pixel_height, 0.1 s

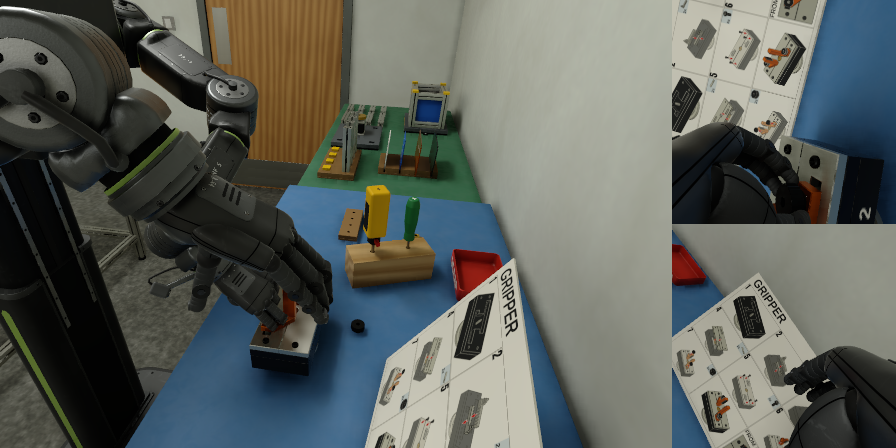R -59 222 247, 0 100 0, 100 0 10, 81, tips 13 -10 103, 18 89 104, 3 90 105, -11 90 102, -24 88 86. L -101 462 469, 27 89 37, -81 0 59, 20, tips 14 -25 104, 20 -57 105, 5 -59 105, -8 -35 48, -18 -34 43. Base. Camera 570, 1 51 86, 100 -3 0

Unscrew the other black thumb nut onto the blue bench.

R258297348500500500500t500500500i500500500m500500500r500500500l500500500 L266315110500537500485t500492498i499505499m500505498r500500500l500499500 B500500500
